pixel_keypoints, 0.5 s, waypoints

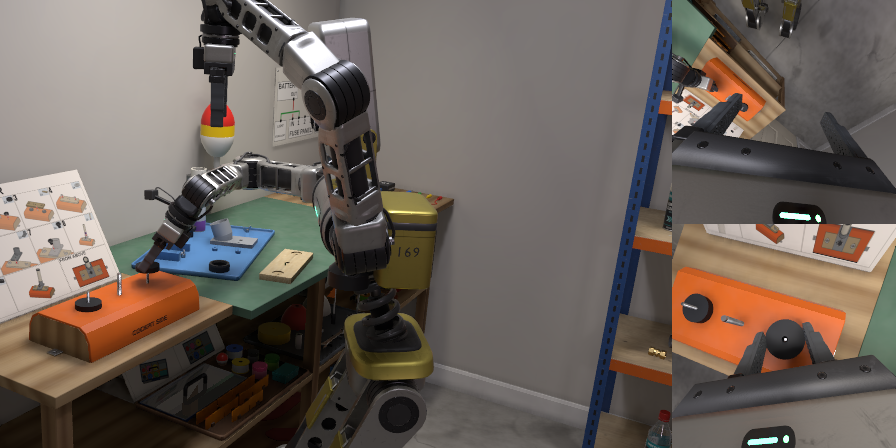R -433 87 1665, -61 77 20, -3 -28 96, 51. L -204 -190 1267, -7 96 28, 10 28 -95, 110. Base. Camera 696, 7 -96 -28

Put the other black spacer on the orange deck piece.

R341504502309570505315556499 L385231500 B500500500
